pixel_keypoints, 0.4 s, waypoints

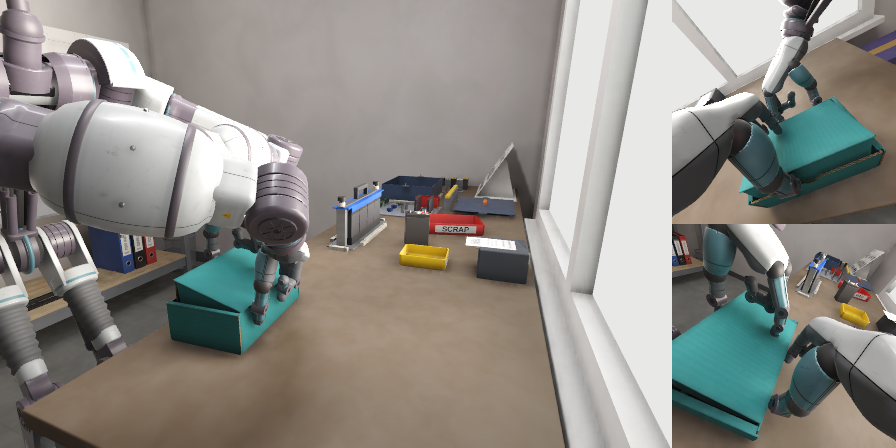R -114 141 678, -24 91 32, 31 -25 92, 42, tips 22 15 153, 21 100 155, 8 54 93. L -194 78 746, 0 99 16, -96 -5 27, 56, tips 21 -7 153, 21 -113 154, 9 -54 86. Base. Camera 364, 0 -97 -26

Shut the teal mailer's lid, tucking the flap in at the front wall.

R449526500428626503442606496t501502499i500500500m500500500 L410472497388552503414566510t501485499i502523500m500499496 B500500500
